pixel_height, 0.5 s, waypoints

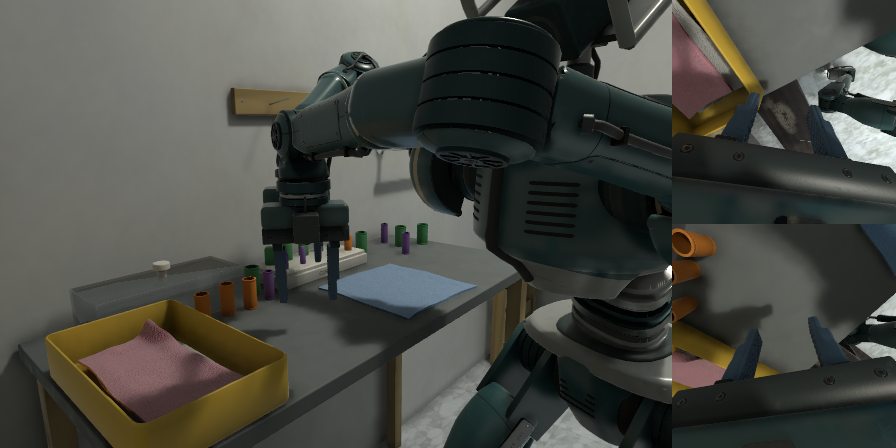R -70 210 768, 0 100 0, 99 0 10, 55. L -43 210 584, 1 100 1, 99 -1 10, 55. Base. Camera 345, 0 20 98, 100 2 0

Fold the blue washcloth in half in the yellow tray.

R303254135500503499500 L309290135500504500500 B500500500
